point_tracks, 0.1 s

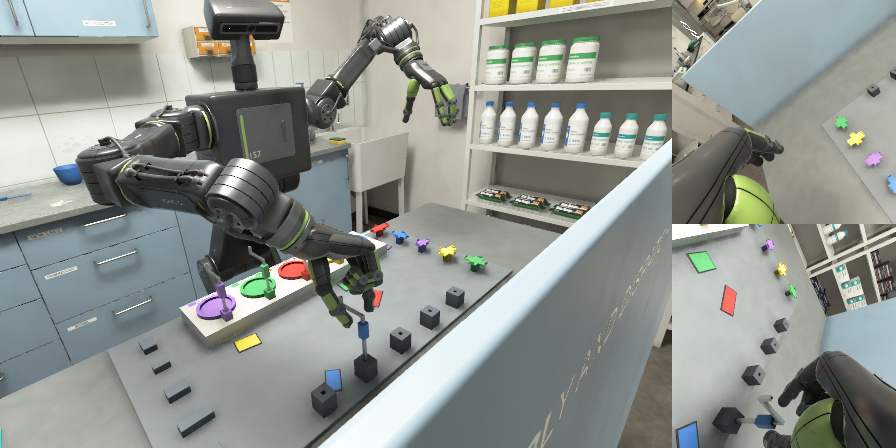R 29 119 504, 35 94 5, 74 -31 60, 15, tips 15 26 125, 15 67 125, 6 44 74, -10 40 66, -22 39 59. L 218 -256 890, 6 92 39, -67 -25 70, 96, tips 15 12 123, 21 -106 124, 4 -106 125, -13 -107 122, -28 -104 102. Base. Camera 423, -6 -92 -39
0: (326.0, 227.6, 0.497)
1: (347.0, 314.5, 0.493)
2: (364.8, 303.2, 0.514)
3: (0.015, 0.026, 0.125)
4: (0.015, 0.067, 0.125)
5: (0.006, 0.044, 0.074)
6: (-0.010, 0.040, 0.066)
7: (-0.022, 0.039, 0.059)
10: (426.0, 65.1, 0.844)
11: (405.2, 117.3, 0.931)
12: (445.0, 119.7, 0.849)
13: (0.015, 0.012, 0.123)
14: (0.021, -0.106, 0.124)
15: (0.004, -0.106, 0.125)
16: (-0.013, -0.107, 0.122)
17: (-0.028, -0.104, 0.102)
base: (0.000, 0.000, 0.000)

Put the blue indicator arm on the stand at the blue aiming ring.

0: (329.2, 237.6, 0.499)
1: (350.4, 324.3, 0.494)
2: (367.9, 312.7, 0.515)
4: (0.015, 0.067, 0.126)
6: (-0.010, 0.040, 0.065)
7: (-0.021, 0.039, 0.059)
10: (425.9, 65.1, 0.844)
11: (405.2, 117.3, 0.931)
12: (444.9, 119.6, 0.849)
